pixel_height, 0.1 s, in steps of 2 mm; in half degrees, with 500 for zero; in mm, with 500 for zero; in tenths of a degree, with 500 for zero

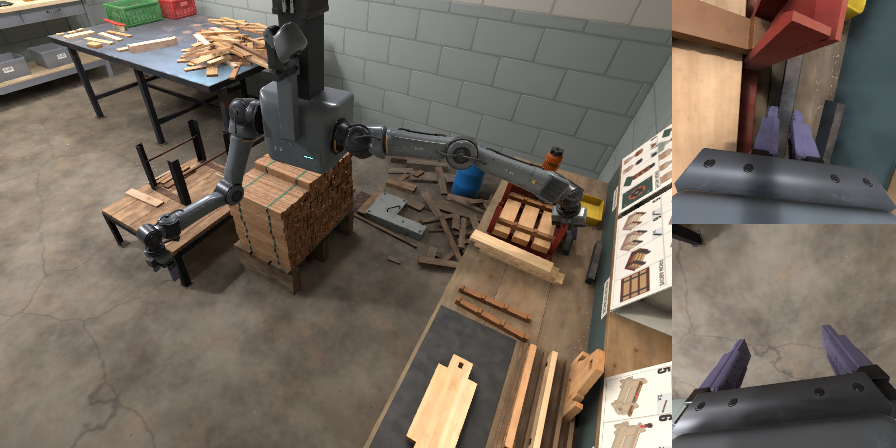R -665 1143 977, 0 100 0, 89 0 -45, 94. L 835 864 936, 45 89 4, 76 -37 -54, 18. Base. Camera 1746, 1 66 75, 100 -2 0

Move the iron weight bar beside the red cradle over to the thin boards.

R165272302 L573227457500500500482 B500500500
